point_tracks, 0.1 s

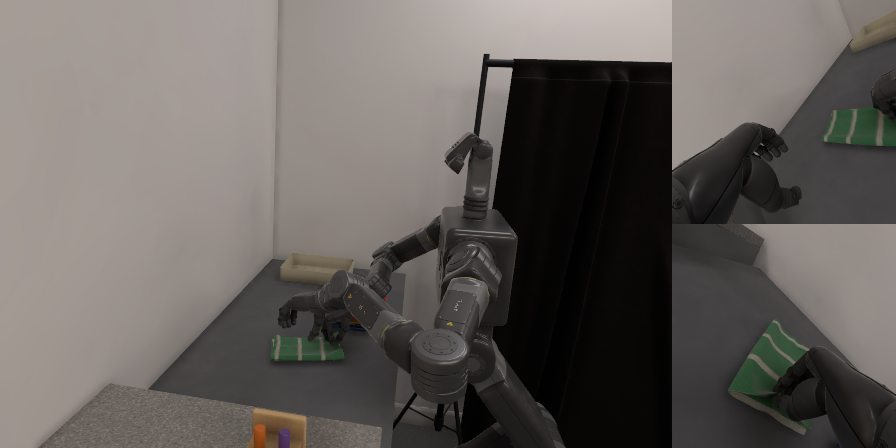R -10 365 1463, -18 95 25, -98 -15 -14, 0, tips 14 35 125, 22 49 125, 2 50 126, -12 47 122, -28 49 110. L -87 266 1190, -25 88 40, 73 45 -52, 52, tips 15 -13 124, 21 -81 125, 4 -81 125, -13 -81 122, -27 -83 109. Base. Camera 760, 6 -96 -26
0: (338.7, 305.2, 1.434)
1: (334.9, 340.6, 1.465)
2: (328.6, 339.8, 1.462)
3: (0.014, 0.035, 0.125)
4: (0.022, 0.049, 0.125)
5: (0.002, 0.050, 0.126)
6: (-0.012, 0.047, 0.122)
7: (-0.028, 0.049, 0.110)
10: (311.7, 288.9, 1.142)
11: (310.6, 336.1, 1.171)
12: (290.9, 320.0, 1.209)
13: (0.015, -0.013, 0.124)
14: (0.021, -0.081, 0.125)
15: (0.004, -0.081, 0.125)
16: (-0.013, -0.081, 0.122)
17: (-0.027, -0.083, 0.109)
base: (0.000, 0.000, 0.000)

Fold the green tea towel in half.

0: (338.3, 300.6, 1.430)
1: (334.2, 336.3, 1.460)
2: (327.9, 335.6, 1.457)
3: (0.020, 0.074, 0.105)
4: (0.019, 0.028, 0.115)
5: (0.005, 0.039, 0.120)
10: (311.8, 288.8, 1.142)
11: (310.7, 336.0, 1.171)
12: (291.0, 319.9, 1.209)
13: (0.015, -0.014, 0.125)
17: (-0.027, -0.082, 0.109)
